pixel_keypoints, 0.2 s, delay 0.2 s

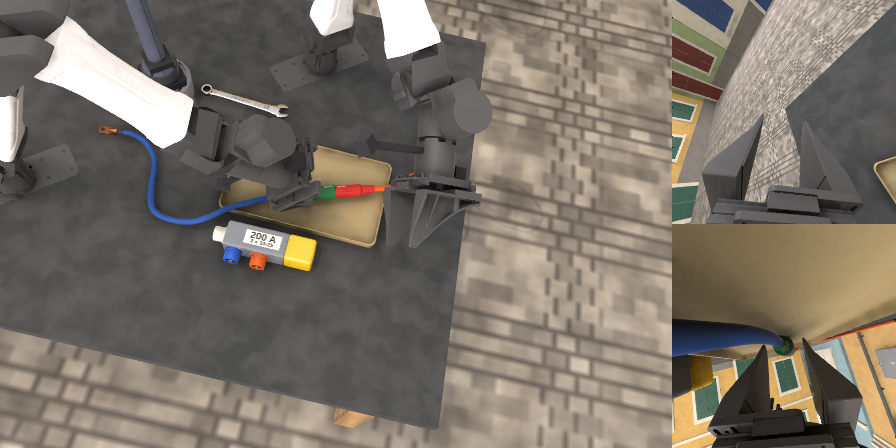R -53 -57 948, 70 16 69, -9 -94 32, 46. L 92 20 753, -11 99 -3, -48 -2 88, 51. Camera 867, 10 -41 -91

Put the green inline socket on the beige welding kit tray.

R414412467472464470469411470 L573393500550518500580521500
